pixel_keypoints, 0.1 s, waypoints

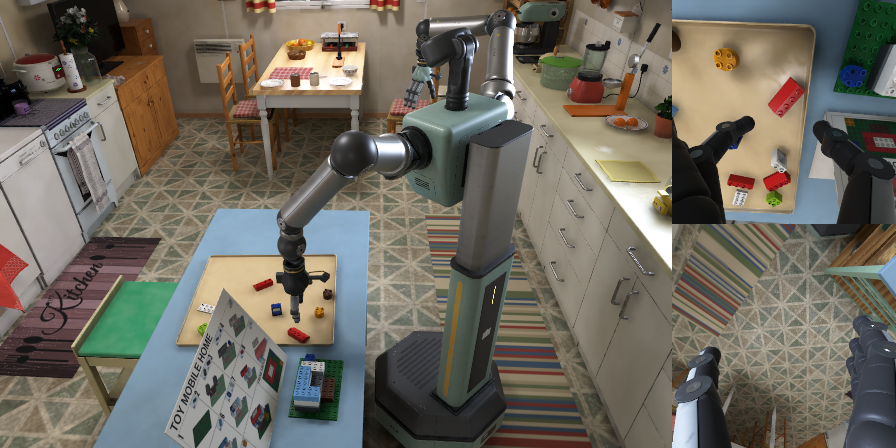R 365 -529 2048, 3 83 56, -76 38 -53, 126, tips 0 -75 145, 23 74 147, 0 74 147, -23 74 147. L -110 246 1411, 3 82 57, -7 57 -82, 58, tips 0 39 145, 23 -102 129, 0 -37 147, -23 -101 131. Base. Camera 1112, -3 -83 -56

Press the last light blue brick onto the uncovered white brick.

R586271500595307500573320500 L458558540457618537465589539t500500500i500500500m500500500r500498498 B500500500
